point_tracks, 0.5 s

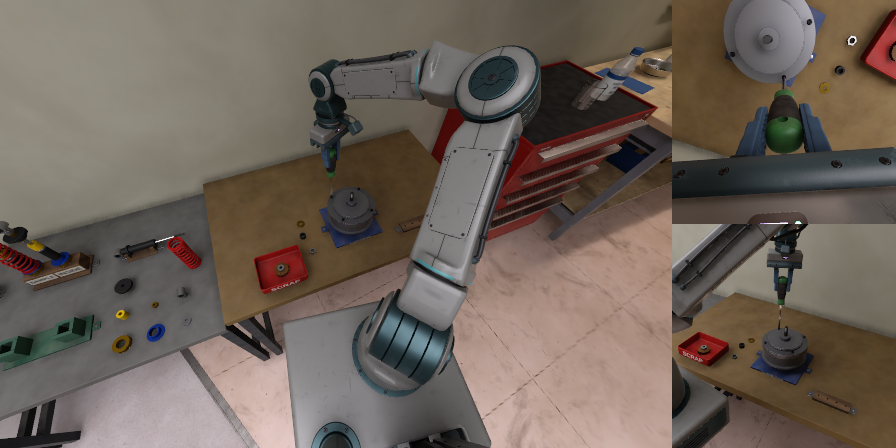R -14 -189 767, 1 58 81, -62 64 -45, 31. Base. Head -12 55. Camera 797, 0 -57 -82
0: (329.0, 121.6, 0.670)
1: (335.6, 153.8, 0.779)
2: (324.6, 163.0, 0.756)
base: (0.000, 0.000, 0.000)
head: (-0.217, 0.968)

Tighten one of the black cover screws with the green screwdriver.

0: (330.1, 122.0, 0.672)
1: (336.7, 160.4, 0.766)
2: (323.3, 157.1, 0.773)
head: (-0.216, 0.968)
